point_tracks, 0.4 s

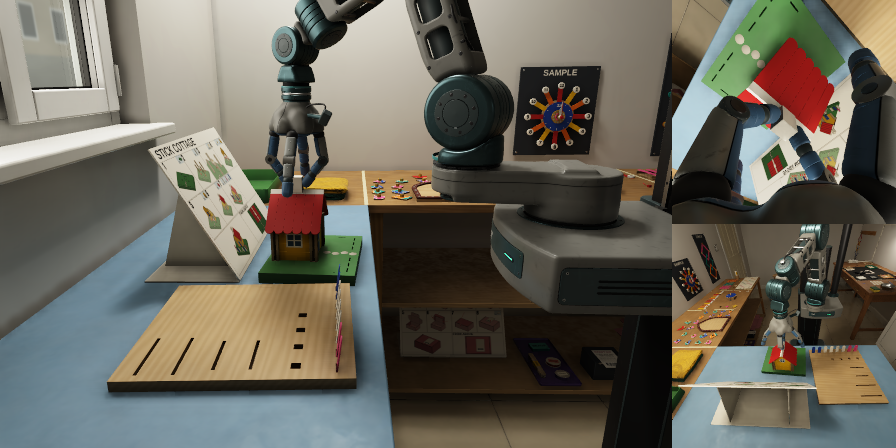R -81 -93 1002, -2 95 30, -99 -5 10, 18, tips 0 -19 157, 97 0 156, 0 19 157, -97 0 156. Base. Camera 382, -1 -96 -29
0: (295.6, 119.9, 0.966)
1: (305.1, 178.7, 1.000)
2: (287.0, 178.0, 1.004)
3: (0.000, -0.019, 0.157)
4: (0.097, 0.000, 0.156)
5: (0.000, 0.019, 0.157)
6: (-0.097, 0.000, 0.156)
base: (0.000, 0.000, 0.000)

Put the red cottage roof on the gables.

0: (295.5, 120.1, 0.966)
1: (307.1, 179.0, 1.000)
2: (285.1, 178.1, 1.005)
3: (0.000, -0.023, 0.157)
5: (0.000, 0.023, 0.157)
6: (-0.098, 0.000, 0.156)
